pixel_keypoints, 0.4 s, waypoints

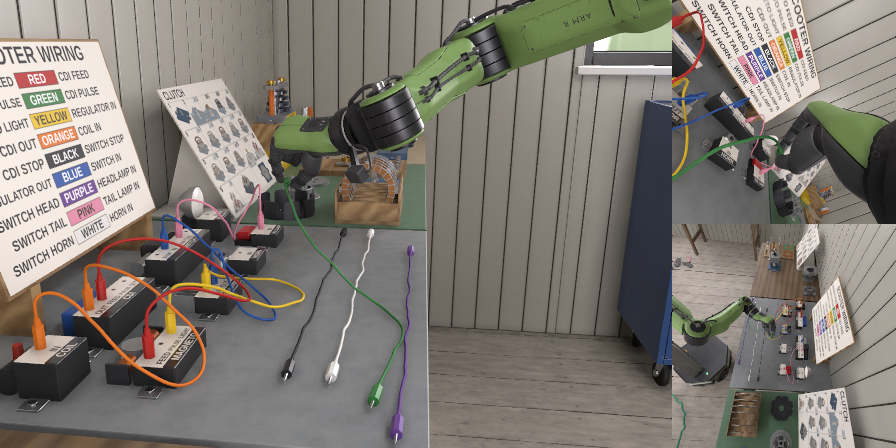R -73 -69 957, -24 54 81, -88 -48 6, 1, tips 13 35 124, 17 58 126, 6 45 65, -10 43 57. Base. Camera 358, 0 -96 -28

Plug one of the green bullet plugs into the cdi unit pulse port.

R464355500455437500445430500t501507498i501492498m500500500r500500500 B570498461
